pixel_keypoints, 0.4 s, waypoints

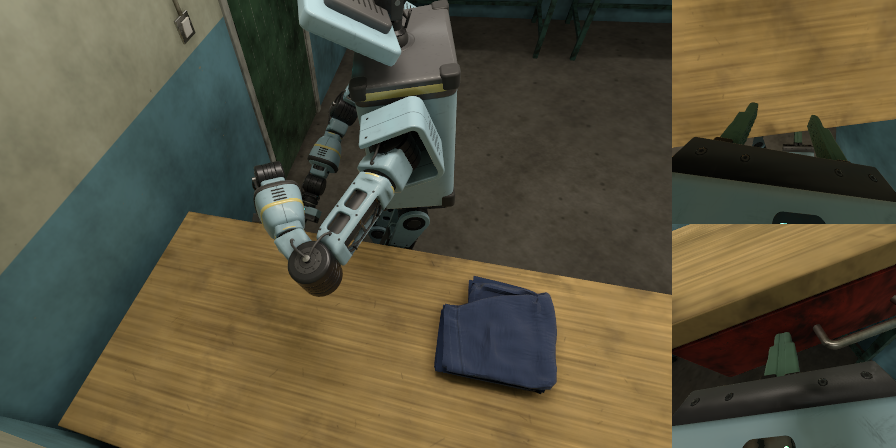R -149 47 1433, -34 94 -6, -89 -30 34, 0. L -168 18 1139, 1 68 74, -81 -42 40, 70. Base. Camera 1893, -10 -59 -80

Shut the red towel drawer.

R470475497 L438464500432498500455518500 B500500500
